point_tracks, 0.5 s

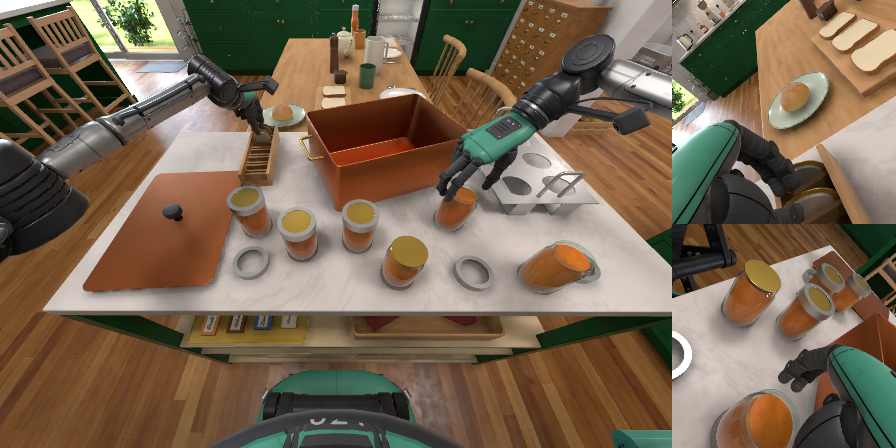R 264 -71 449, 0 62 79, -96 22 -16, 79, tips 15 0 124, 24 94 125, 6 94 125, -10 40 66, -21 39 59. L -225 -278 642, -1 45 89, 6 89 -45, 12, tips 15 -34 124, 24 -60 126, 6 -61 125, -10 -40 66, -21 -39 59. Base. Head 0 43. Camera 415, 0 -61 -79
0: (501.0, 131.6, 0.355)
1: (487.4, 183.1, 0.458)
2: (444.7, 192.4, 0.441)
3: (0.015, 0.000, 0.124)
4: (0.024, 0.094, 0.125)
5: (0.006, 0.094, 0.125)
6: (-0.010, 0.040, 0.066)
7: (-0.021, 0.039, 0.059)
10: (241.3, 84.0, 0.535)
11: (256.1, 130.0, 0.635)
12: (257.1, 122.3, 0.649)
13: (0.015, -0.034, 0.124)
14: (0.024, -0.060, 0.126)
15: (0.006, -0.061, 0.125)
16: (-0.010, -0.040, 0.066)
17: (-0.021, -0.039, 0.059)
base: (0.000, 0.000, 0.000)
head: (0.002, 0.752)

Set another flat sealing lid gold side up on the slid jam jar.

0: (504.0, 125.8, 0.348)
1: (489.4, 179.5, 0.451)
2: (446.2, 188.8, 0.434)
4: (0.024, 0.093, 0.125)
10: (243.0, 89.9, 0.546)
11: (257.5, 132.8, 0.648)
12: (258.1, 127.9, 0.657)
13: (0.015, -0.040, 0.124)
14: (0.024, -0.051, 0.126)
15: (0.006, -0.053, 0.125)
16: (-0.010, -0.040, 0.067)
